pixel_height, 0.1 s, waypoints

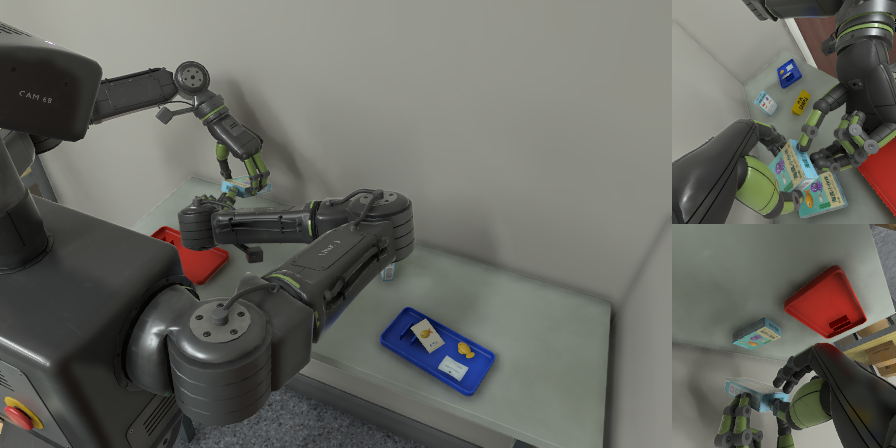R -205 638 831, 24 -2 97, -52 84 14, 12, tips 15 33 124, 24 60 125, 6 61 125, -10 40 66, -22 39 59. L -185 635 872, 3 100 -7, -87 6 48, 51, tips 15 -14 124, 24 -80 126, 7 -80 125, -10 -43 56, -22 -42 51. Base. Camera 773, 1 65 76, 100 -1 0

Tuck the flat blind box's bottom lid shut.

R229197131508492497501t500500500i500500500m501500499r500500499l500500500 L241182138500500500485t502483497i499507499m500509498r500500500l500500500 B500500500
